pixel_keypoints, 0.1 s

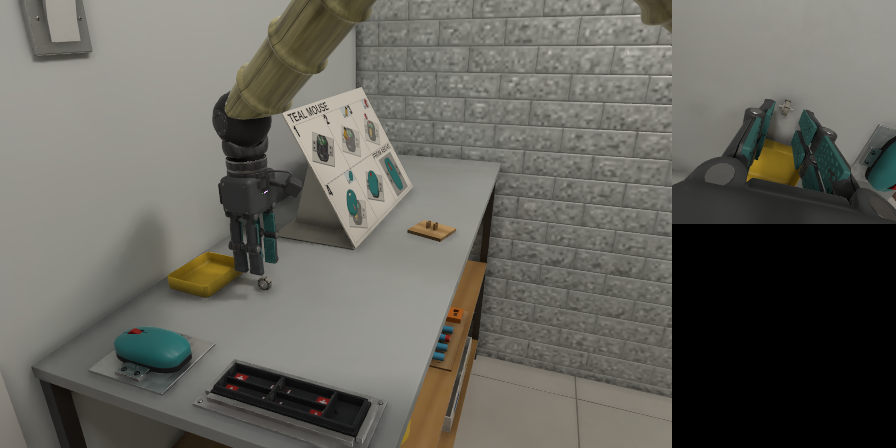R -134 55 808, 3 92 38, -39 36 -85, 34. Camera 1178, -2 -92 -38

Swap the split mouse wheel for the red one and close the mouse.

R413455507426548501413564512
